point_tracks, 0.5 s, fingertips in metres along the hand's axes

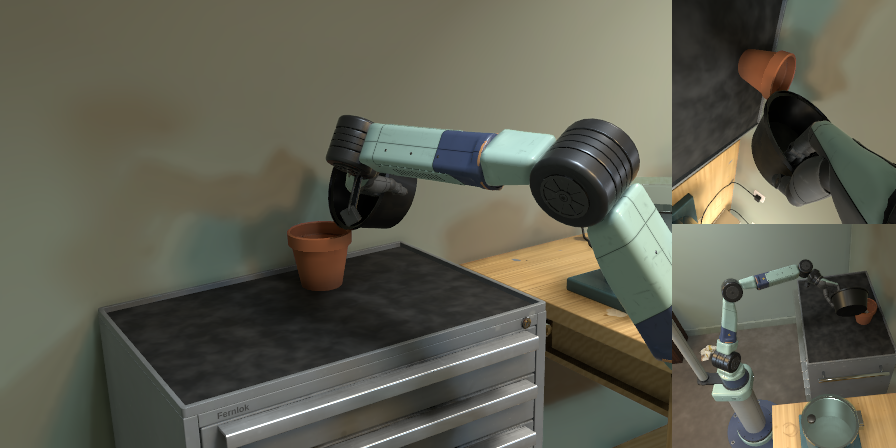R 105 -58 1471, 74 22 64, -65 1 76, 0, tips 15 35 124, 20 48 125, 5 47 123, -13 46 121, -28 50 110. Camera 571, -4 -96 -28
0: (344.6, 172.9, 1.395)
1: (398.4, 189.9, 1.463)
2: (390.4, 190.4, 1.478)
3 thumb: (0.015, 0.035, 0.124)
4 index: (0.020, 0.048, 0.125)
5 middle: (0.005, 0.047, 0.123)
6 ring: (-0.013, 0.046, 0.121)
7 little: (-0.028, 0.050, 0.110)

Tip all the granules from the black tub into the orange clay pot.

0: (388.4, 176.1, 1.374)
1: (425.1, 218.3, 1.445)
2: (415.8, 217.4, 1.458)
3 thumb: (0.013, 0.071, 0.105)
4 index: (0.019, 0.027, 0.113)
5 middle: (0.005, 0.041, 0.120)
6 ring: (-0.012, 0.043, 0.120)
7 little: (-0.028, 0.048, 0.109)
